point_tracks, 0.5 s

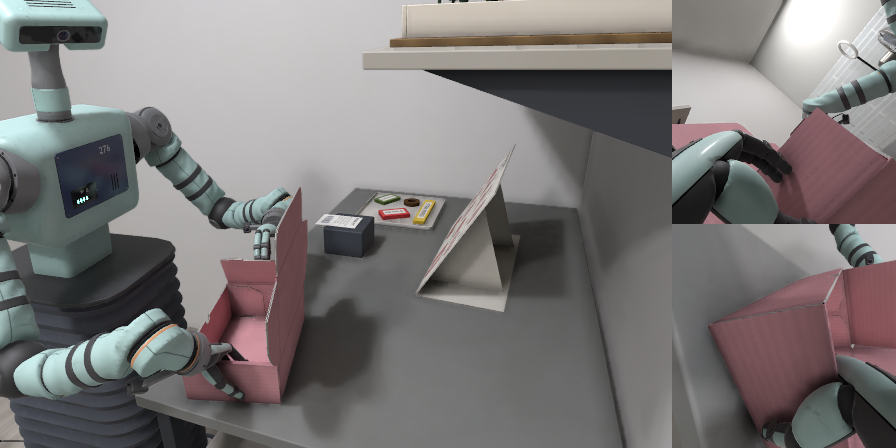R -157 274 795, 53 81 25, 16 -38 91, 4, tips 12 28 104, 19 45 105, 3 46 105. L -149 87 986, 1 93 -36, 4 36 93, 47, tips 13 -9 104, 18 -68 105, 4 -70 105. Base. Camera 578, -3 -92 -39
0: (197.4, 333.5, 0.765)
1: (238.3, 393.0, 0.784)
2: (243.1, 383.0, 0.806)
3: (0.012, 0.028, 0.104)
4: (0.019, 0.045, 0.105)
5: (0.003, 0.046, 0.105)
10: (265.1, 211.7, 1.029)
11: (265.6, 269.8, 1.017)
12: (259.7, 260.7, 0.954)
13: (0.013, -0.009, 0.104)
14: (0.018, -0.068, 0.105)
15: (0.004, -0.070, 0.105)
base: (0.000, 0.000, 0.000)

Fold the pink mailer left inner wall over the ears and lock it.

0: (197.9, 336.1, 0.767)
1: (239.3, 394.5, 0.788)
2: (243.3, 386.1, 0.806)
3: (0.016, 0.051, 0.094)
4: (0.017, 0.033, 0.100)
5: (0.004, 0.038, 0.102)
10: (262.2, 218.7, 0.979)
11: (265.9, 276.4, 1.008)
12: (257.8, 278.9, 0.939)
14: (0.018, -0.071, 0.105)
15: (0.004, -0.069, 0.105)
